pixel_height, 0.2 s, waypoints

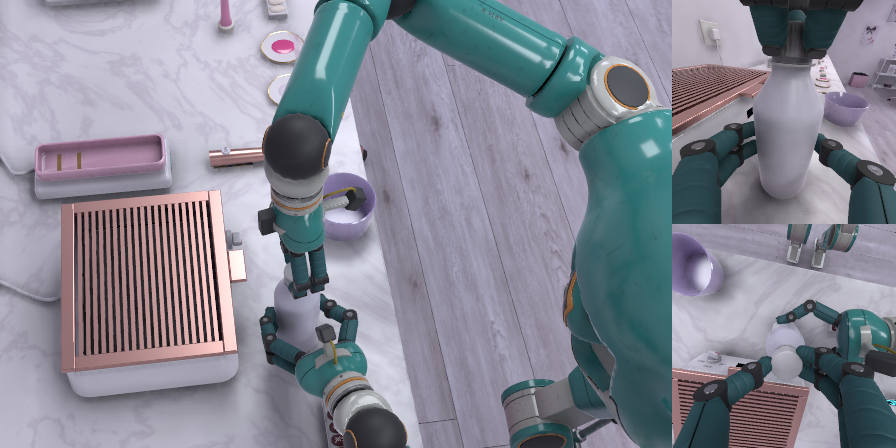R -7 1115 736, 1 100 -1, 37 -1 -93, 23, tips 0 -19 145, 12 21 146, -12 21 146. L -6 1212 730, -41 27 87, 91 0 42, 52, tips 0 36 145, 12 -32 146, -12 -33 146. Camera 1278, 3 81 59, 100 -4 0

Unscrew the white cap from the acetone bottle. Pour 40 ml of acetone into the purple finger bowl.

R296268164501446501485t500527487i500479493m500479493 L297313065500501500485t500471491i500524494m500524494
